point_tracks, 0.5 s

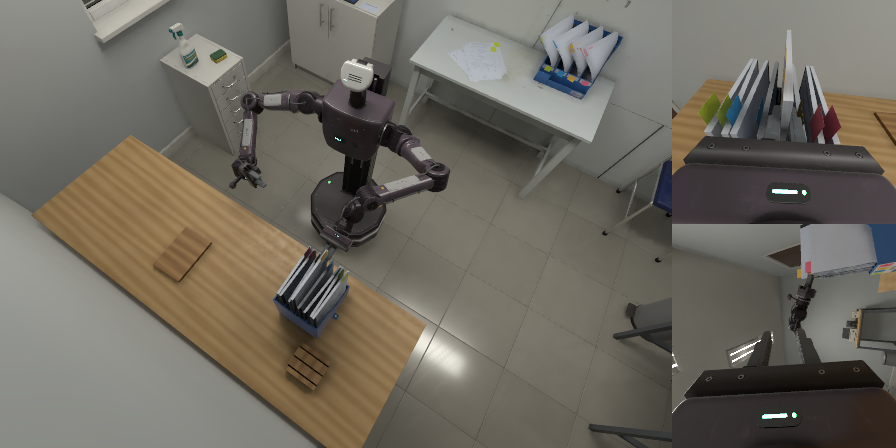R -324 -184 1473, 62 37 -69, 36 65 67, 36. L -49 135 1230, -52 85 -5, -84 -51 20, 9. Base. Camera 2256, 3 -45 -89
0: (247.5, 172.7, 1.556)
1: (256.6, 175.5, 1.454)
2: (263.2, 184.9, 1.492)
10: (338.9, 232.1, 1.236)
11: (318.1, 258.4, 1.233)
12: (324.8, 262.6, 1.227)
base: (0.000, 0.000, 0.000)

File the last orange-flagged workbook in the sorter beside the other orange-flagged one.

0: (247.5, 172.7, 1.556)
1: (256.6, 175.4, 1.454)
2: (263.2, 184.9, 1.492)
10: (338.4, 237.3, 1.280)
11: (319.3, 263.3, 1.276)
12: (323.7, 266.2, 1.272)
